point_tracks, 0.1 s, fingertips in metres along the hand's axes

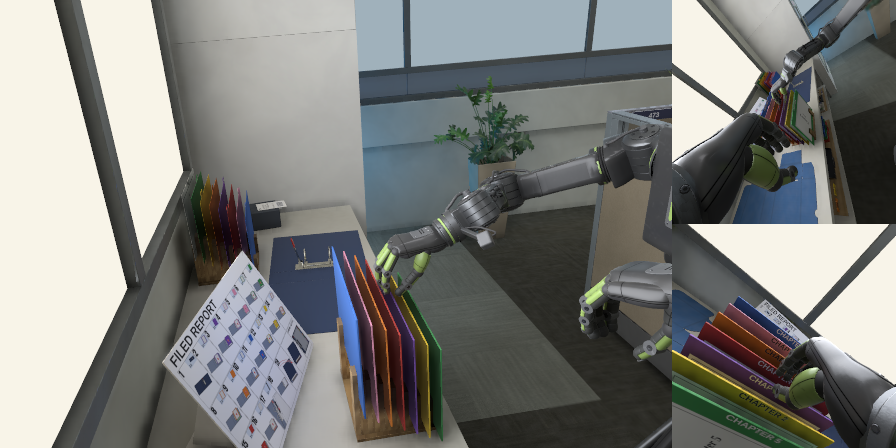R 112 125 1013, -34 89 30, -93 -27 -26, 12, tips 15 33 125, 21 60 125, 4 60 125, -12 61 122, -28 63 109. L 345 135 618, -5 82 57, 48 52 -70, 29, tips 15 -25 124, 21 -69 125, 4 -69 125, -12 -70 122, -27 -72 109. Base. Camera 775, -7 -92 -38
0: (416.3, 232.4, 0.977)
1: (399.8, 288.9, 1.017)
2: (385.2, 285.0, 1.009)
3 thumb: (0.015, 0.033, 0.125)
4 index: (0.021, 0.060, 0.125)
5 middle: (0.004, 0.060, 0.125)
6 ring: (-0.012, 0.061, 0.122)
7 little: (-0.028, 0.063, 0.109)
10: (667.5, 257.4, 0.549)
11: (643.6, 350.4, 0.600)
12: (607.4, 322.3, 0.635)
13 thumb: (0.015, -0.025, 0.124)
14 index: (0.021, -0.069, 0.125)
15 middle: (0.004, -0.069, 0.125)
16 ring: (-0.012, -0.070, 0.122)
17 little: (-0.027, -0.072, 0.109)
base: (0.000, 0.000, 0.000)

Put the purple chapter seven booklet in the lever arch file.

0: (416.0, 239.3, 0.982)
1: (399.4, 295.1, 1.022)
2: (385.1, 291.4, 1.014)
3 thumb: (0.015, 0.034, 0.125)
4 index: (0.021, 0.060, 0.126)
5 middle: (0.004, 0.060, 0.126)
10: (667.3, 257.4, 0.549)
11: (643.3, 350.3, 0.600)
12: (607.3, 322.5, 0.635)
14 index: (0.021, -0.068, 0.126)
17 little: (-0.027, -0.071, 0.109)
